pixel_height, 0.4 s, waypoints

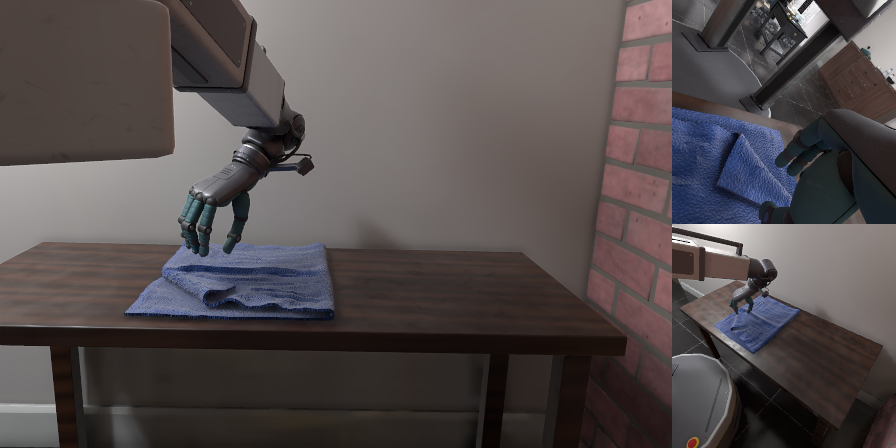R -184 236 837, -16 99 -4, -62 -14 -77, 36, tips 15 22 122, 21 73 123, 4 73 123, -12 74 119, -27 75 108. Camera 310, 1 23 97, 100 -3 0

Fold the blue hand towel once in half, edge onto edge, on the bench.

R217258059497490499501t500500500i500500500m500501500r500500500l500500500
